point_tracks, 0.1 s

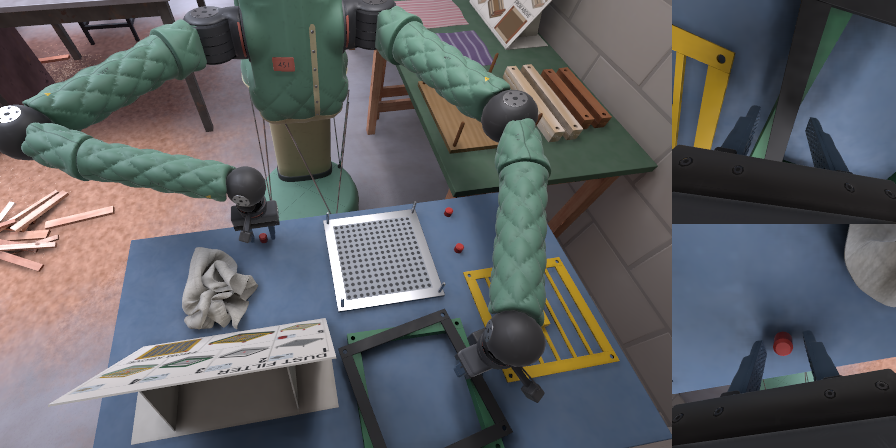R -199 32 953, 0 55 83, -99 14 -9, 45. L 291 302 752, 0 55 83, -94 29 -20, 55. Base. Camera 833, 0 -55 -83
0: (252.7, 208.9, 0.853)
1: (273.4, 233.2, 0.956)
2: (249.3, 236.7, 0.950)
10: (492.7, 350.4, 0.652)
11: (456.1, 371.0, 0.745)
12: (486.6, 358.0, 0.760)
base: (0.000, 0.000, 0.000)

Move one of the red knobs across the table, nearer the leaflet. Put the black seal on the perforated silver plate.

0: (253.0, 208.9, 0.852)
1: (266.2, 234.3, 0.954)
2: (257.1, 235.6, 0.951)
10: (492.4, 350.5, 0.652)
11: (464.0, 367.6, 0.748)
12: (478.3, 361.5, 0.755)
